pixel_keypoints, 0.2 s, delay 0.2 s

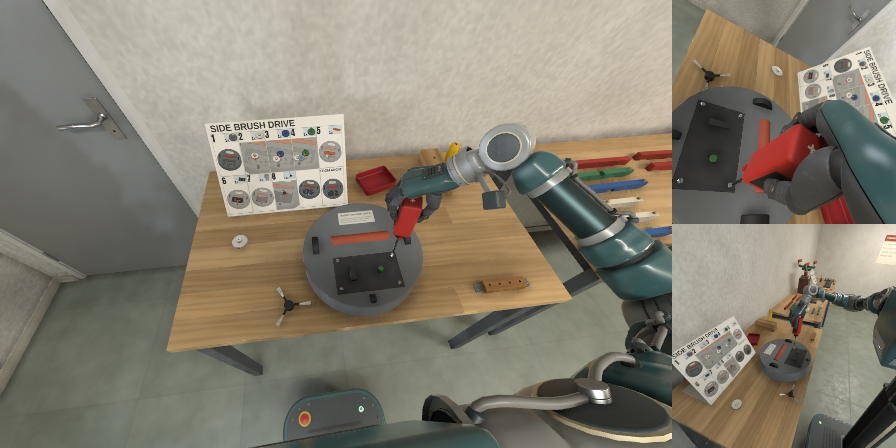R 159 -19 570, -4 59 80, -97 -21 10, 36, tips 15 23 124, 22 74 126, 4 74 127, -12 60 121, -27 65 109. Base. Camera 1492, 0 -59 -81

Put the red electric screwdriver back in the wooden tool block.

R592403510583470508565462509t502531490i499480495m500485496r500500500l500500500 B500500500
